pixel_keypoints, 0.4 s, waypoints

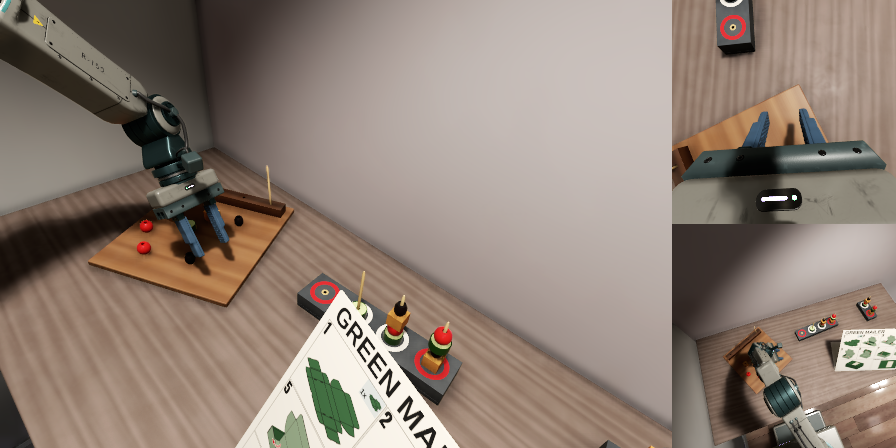R -226 34 680, 33 90 30, -62 44 -64, 43. Base. Camera 547, 8 -79 -61

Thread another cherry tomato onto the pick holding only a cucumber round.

R270415561317493556286515559 B500500500
